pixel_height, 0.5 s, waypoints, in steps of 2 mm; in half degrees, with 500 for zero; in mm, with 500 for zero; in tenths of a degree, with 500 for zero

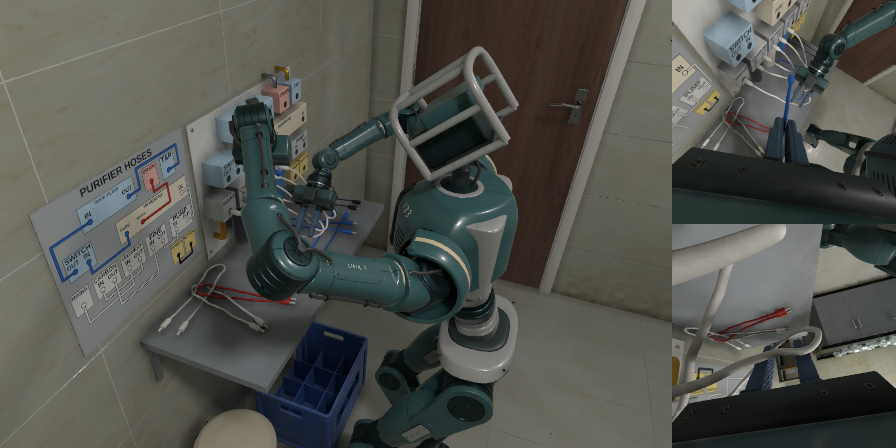R -77 774 1119, -26 68 -68, 93 -2 -37, 28. L -142 514 976, 1 79 61, 100 0 -2, 5. Base. Camera 1763, 1 56 83, 100 -1 0

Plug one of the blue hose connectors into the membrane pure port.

L268169625500500500495 B500500500
